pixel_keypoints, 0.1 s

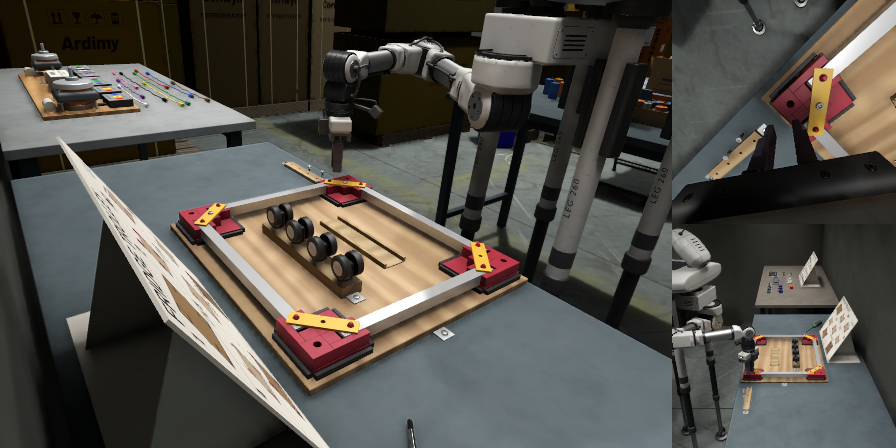R 1 -142 1087, -5 89 45, 10 45 -89, 23. Base. Camera 420, 5 -89 -45

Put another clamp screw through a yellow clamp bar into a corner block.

R500335510494405507501413512
